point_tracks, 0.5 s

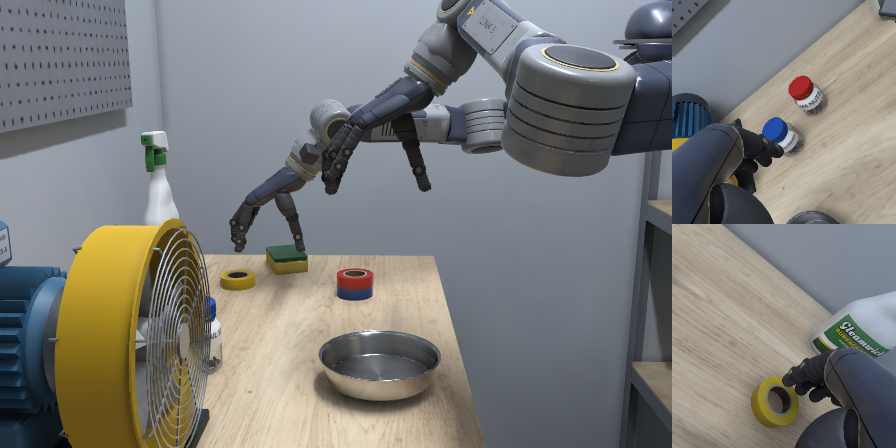R -116 35 1224, 2 97 23, -100 0 9, 92, tips 15 -7 124, 21 100 126, 3 101 126, -13 100 122, -28 100 105. L 55 -53 908, 1 97 23, 100 0 -6, 96, tips 15 12 123, 21 -106 124, 4 -106 125, -13 -107 122, -28 -104 102. Camera 396, -1 -97 -23
0: (265.6, 175.1, 1.196)
1: (300.4, 243.5, 1.219)
2: (236.6, 243.1, 1.229)
3: (0.015, -0.007, 0.124)
4: (0.021, 0.100, 0.126)
5: (0.003, 0.101, 0.126)
6: (-0.013, 0.100, 0.122)
7: (-0.028, 0.100, 0.105)
10: (377.3, 87.0, 0.880)
11: (422.5, 181.5, 0.904)
12: (332.4, 181.8, 0.911)
13: (0.015, 0.012, 0.123)
14: (0.021, -0.106, 0.124)
15: (0.004, -0.106, 0.125)
16: (-0.013, -0.107, 0.122)
17: (-0.028, -0.104, 0.102)

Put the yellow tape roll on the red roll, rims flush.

0: (233.6, 194.5, 1.221)
1: (267.7, 261.5, 1.243)
2: (205.9, 260.2, 1.255)
3: (0.016, -0.006, 0.124)
5: (0.004, 0.101, 0.126)
6: (-0.013, 0.101, 0.121)
10: (377.2, 87.4, 0.880)
11: (422.4, 181.9, 0.904)
12: (332.3, 182.1, 0.911)
